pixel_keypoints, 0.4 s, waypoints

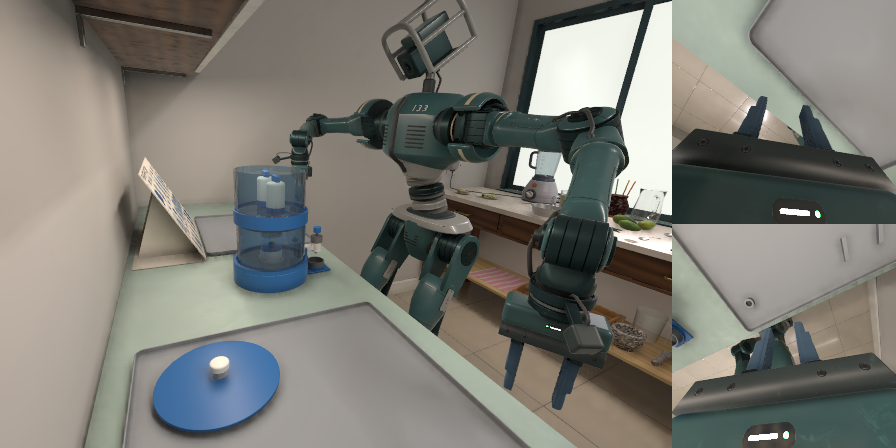R -139 -103 1218, -6 96 29, -23 -29 93, 29. L 269 223 443, -7 96 28, -85 -20 49, 46. Base. Camera 407, 6 -96 -28

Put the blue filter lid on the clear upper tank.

R463410500 L717626500 B493538399
